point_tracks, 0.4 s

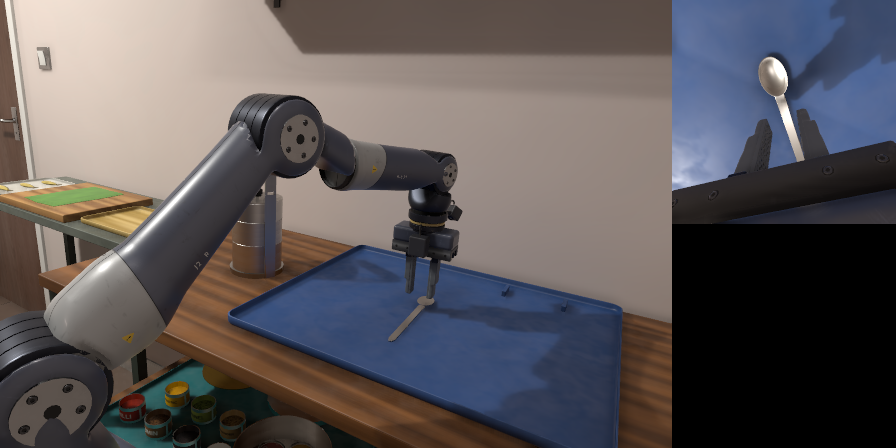R 159 122 871, -4 96 28, 87 18 -47, 31. Base. Camera 401, 5 -96 -28
0: (425.6, 226.8, 0.837)
1: (406.7, 284.3, 0.883)
2: (432.3, 290.9, 0.859)
base: (0.000, 0.000, 0.000)

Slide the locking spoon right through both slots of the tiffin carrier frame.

0: (427.3, 225.8, 0.841)
1: (408.0, 283.1, 0.886)
2: (433.5, 289.7, 0.863)
